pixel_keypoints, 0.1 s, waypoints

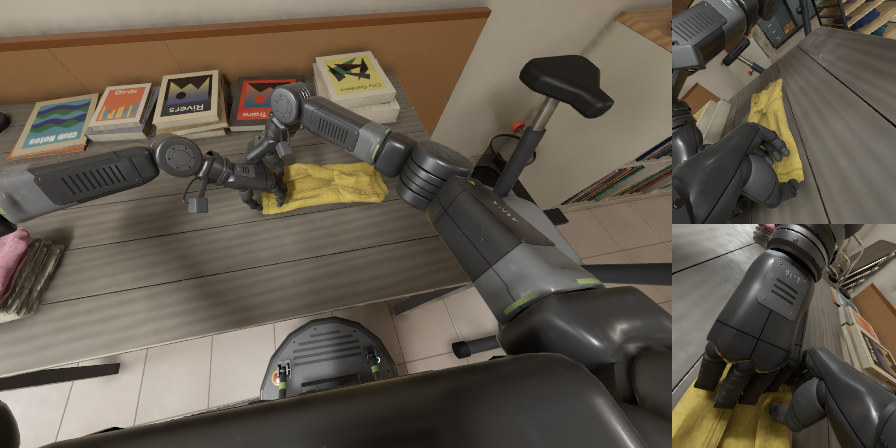R -181 -132 616, 4 47 88, -100 5 1, 34, tips 15 22 124, 21 72 125, 4 71 125, -13 72 121, -28 73 109. L -171 -51 572, 3 46 89, -95 30 -12, 34, tips 15 -22 124, 21 -71 125, 4 -72 126, -13 -71 122, -27 -73 109. Base. Head -9 52. Camera 1244, 2 -47 -88

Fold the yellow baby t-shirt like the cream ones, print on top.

R419378507445427506423430506t500500500i500500500m500500500r500500500l500500500 L415425508421475505445465507t500500500i500500500m500500500r500500500l500500500 B500500500
